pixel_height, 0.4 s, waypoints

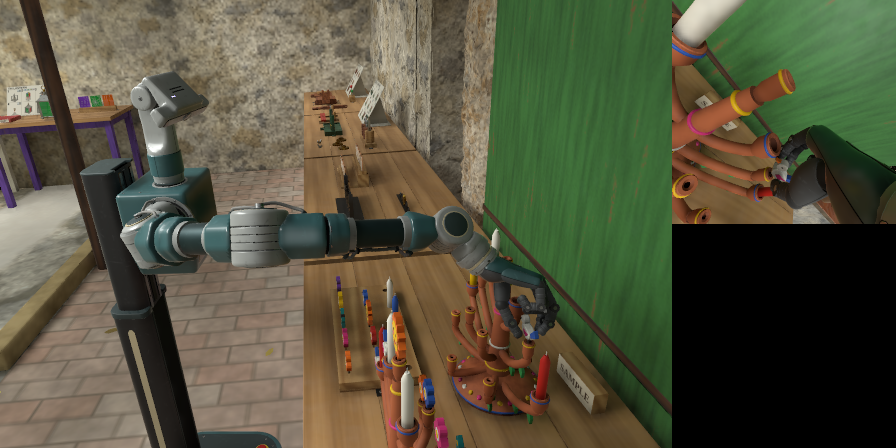R 303 525 702, 14 90 -42, 99 -15 1, 23, tips 15 28 124, 24 66 125, 7 66 125, -10 40 65, -21 38 59. Base. Camera 759, -2 40 92, 100 6 0

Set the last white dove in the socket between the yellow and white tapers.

R519301276500500500502t500499500i500501500m500501500r500501500l500501501
